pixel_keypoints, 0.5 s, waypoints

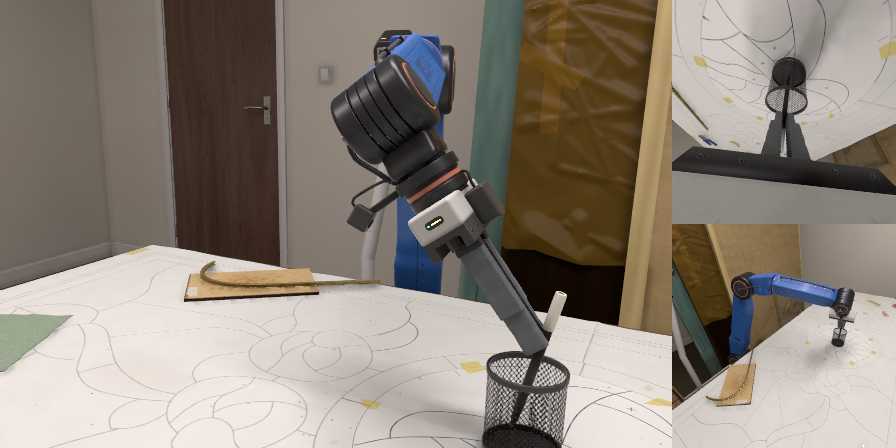R 198 113 605, 54 84 -4, 39 -21 90, 9. Camera 379, 0 -97 -22

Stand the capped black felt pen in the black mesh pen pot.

R626536508689690515691678502
